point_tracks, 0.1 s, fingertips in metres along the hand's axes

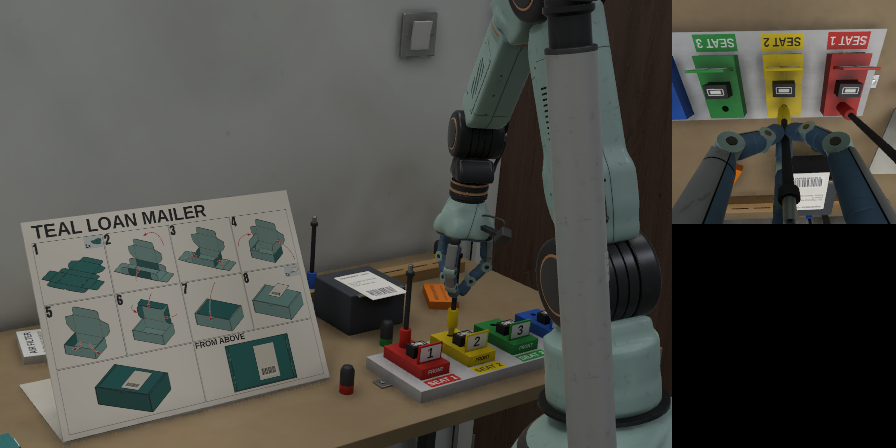R 194 101 1641, -8 95 31, -99 -6 -8, 3, tips 0 -8 146, 9 5 147, -9 5 147. Base. Camera 702, 5 -95 -30
0: (464.6, 215.0, 1.604)
1: (462.7, 286.3, 1.642)
2: (448.5, 285.5, 1.640)
3 thumb: (0.000, -0.008, 0.146)
4 index: (0.009, 0.005, 0.147)
5 middle: (-0.009, 0.005, 0.147)
base: (0.000, 0.000, 0.000)

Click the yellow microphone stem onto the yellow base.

0: (464.0, 217.8, 1.607)
1: (461.2, 288.9, 1.645)
2: (448.9, 288.2, 1.643)
3 thumb: (0.000, -0.001, 0.141)
4 index: (-0.003, 0.000, 0.139)
5 middle: (0.004, 0.000, 0.140)
